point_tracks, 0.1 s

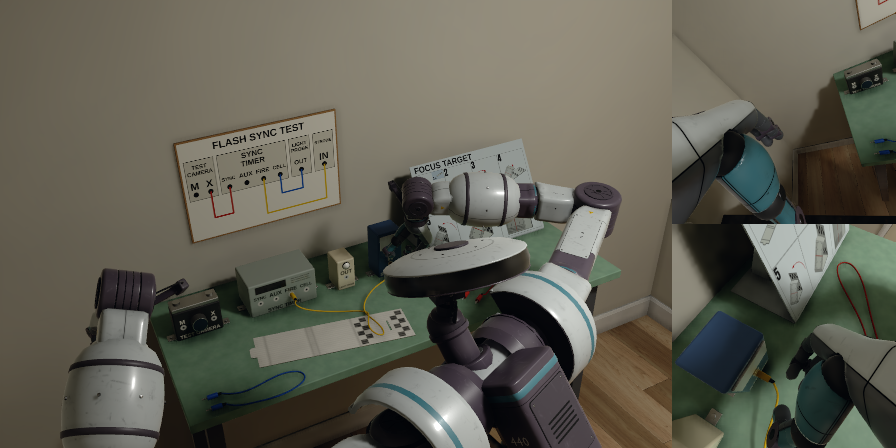R 176 100 1933, -51 75 43, 75 15 64, 24, tips 24 27 135, 25 89 135, 9 55 93. L -389 260 1261, 6 86 50, 72 31 -62, 119, tips 22 14 152, 30 -130 154, 6 -130 154. Base. Camera 1162, -6 -86 -50
0: (420.3, 226.8, 1.882)
1: (391.2, 257.0, 1.919)
2: (401.9, 258.8, 1.947)
3: (0.024, 0.027, 0.135)
4: (0.025, 0.089, 0.135)
5: (0.009, 0.055, 0.093)
10: (112.8, 310.7, 1.201)
11: (147.4, 378.8, 1.219)
12: (107.8, 346.1, 1.304)
13: (0.022, 0.014, 0.152)
14: (0.030, -0.130, 0.154)
15: (0.006, -0.130, 0.154)
base: (0.000, 0.000, 0.000)

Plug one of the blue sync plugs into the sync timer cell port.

0: (408.7, 224.8, 1.848)
1: (379.1, 257.1, 1.877)
2: (392.1, 257.7, 1.918)
3: (0.020, 0.018, 0.143)
4: (0.022, 0.098, 0.145)
5: (0.009, 0.055, 0.092)
10: (112.5, 310.9, 1.201)
11: (147.2, 379.0, 1.218)
12: (107.6, 346.3, 1.304)
